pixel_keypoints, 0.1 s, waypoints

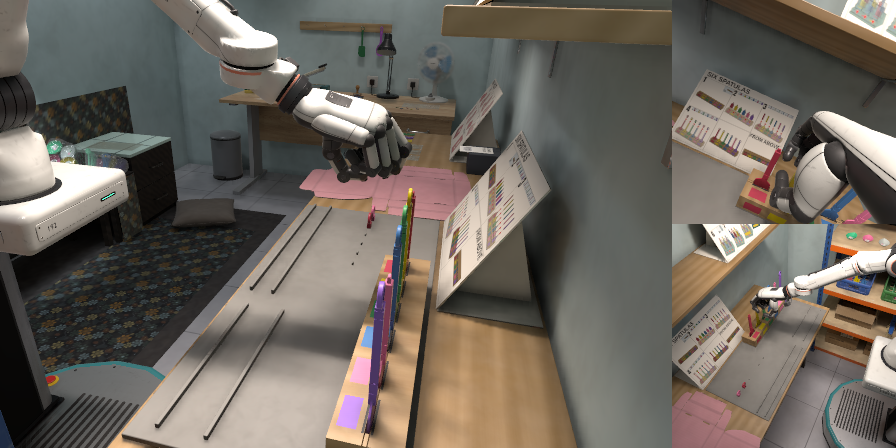R 68 -76 824, 28 79 55, 93 -10 -34, 7, tips 25 46 154, 25 88 157, 9 62 105, -14 57 94, -31 56 84. Base. Camera 1315, 3 -91 -42

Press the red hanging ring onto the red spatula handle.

R523343570531432561543431564t500500500i500499500m500500500r500500500l500500500 B501500500
